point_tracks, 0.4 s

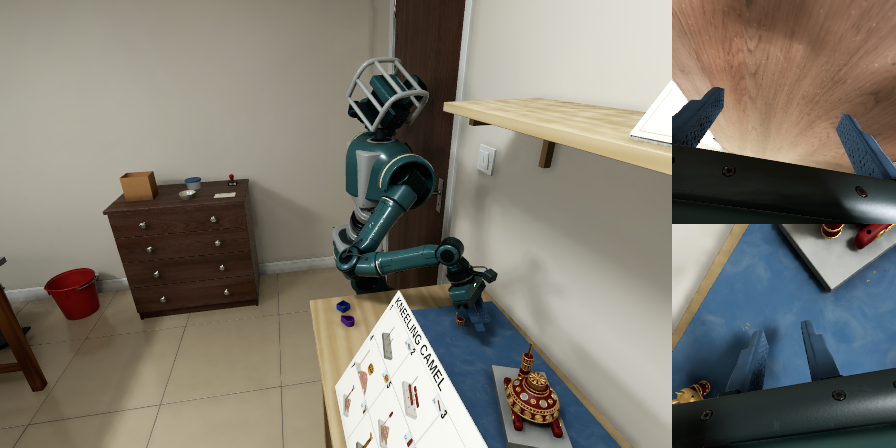R 383 257 950, 43 90 8, -60 35 -71, 34. L 252 -456 1783, 79 35 51, 37 40 -84, 110. Base. Camera 733, -3 -91 -41
0: (462.9, 280.7, 0.941)
1: (484.8, 315.9, 0.970)
2: (478.3, 327.1, 0.931)
10: (368.3, 117.9, 1.722)
11: (393.1, 132.5, 1.729)
12: (380.1, 127.7, 1.838)
base: (0.000, 0.000, 0.000)

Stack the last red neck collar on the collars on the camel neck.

0: (450.0, 272.9, 1.023)
1: (467.6, 305.9, 1.057)
2: (460.9, 315.8, 1.019)
10: (368.3, 118.0, 1.722)
11: (393.1, 132.6, 1.729)
12: (380.1, 127.8, 1.838)
